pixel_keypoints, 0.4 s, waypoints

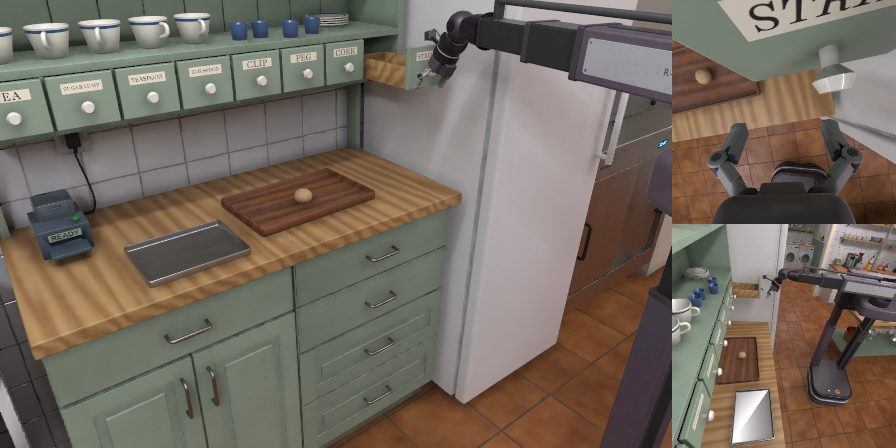R 253 -377 1437, -29 56 78, 88 -15 45, 70. Camera 672, -1 -89 -46

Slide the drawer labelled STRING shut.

R617236525583286524606280527
